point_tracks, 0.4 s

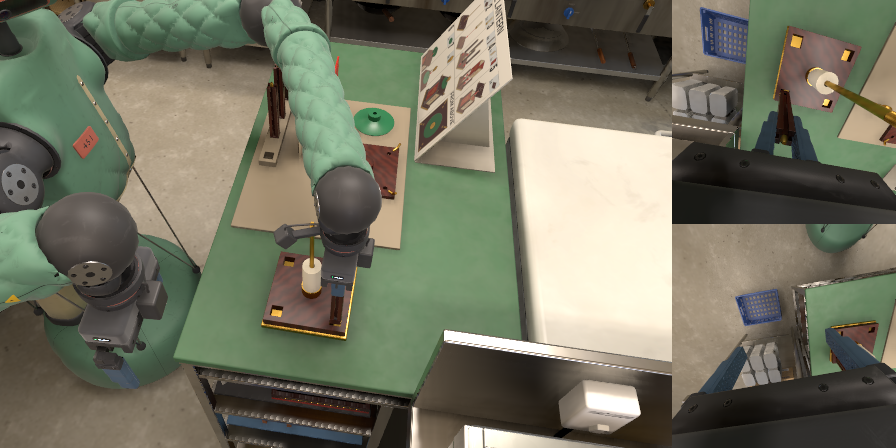R -244 140 662, -5 60 80, 7 -79 60, 110. L 5 94 845, -5 60 80, 15 -79 60, 20. Base. Camera 896, 4 -60 -80
0: (114.8, 285.1, 0.566)
1: (126.1, 383.6, 0.622)
2: (156.5, 288.7, 0.701)
10: (342.6, 238.4, 0.749)
11: (340.2, 270.9, 0.857)
12: (336.5, 291.7, 0.833)
base: (0.000, 0.000, 0.000)

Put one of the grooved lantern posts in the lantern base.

0: (114.3, 285.5, 0.566)
1: (125.8, 383.9, 0.622)
2: (156.2, 288.9, 0.701)
10: (341.8, 239.3, 0.751)
11: (338.7, 276.7, 0.852)
12: (336.8, 287.2, 0.840)
